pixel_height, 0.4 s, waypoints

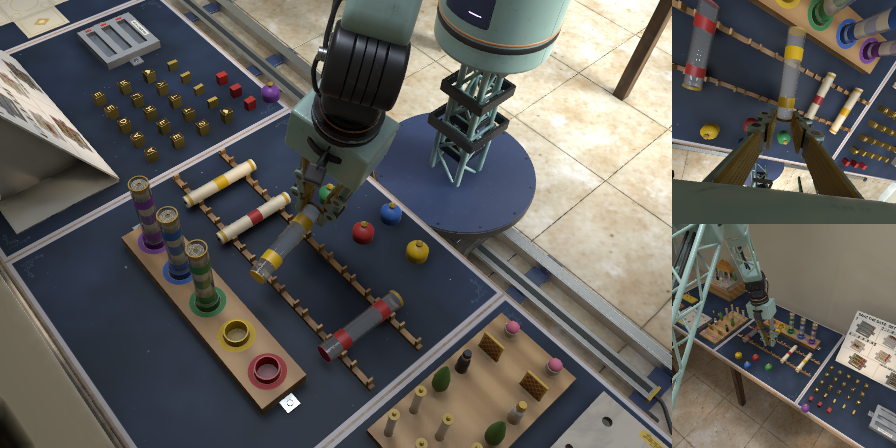R 7 790 642, -14 97 20, -82 -22 53, 28. Base. Camera 896, 4 79 61, 100 -5 0

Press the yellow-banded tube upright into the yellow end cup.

R297201133536459525491 B500500500
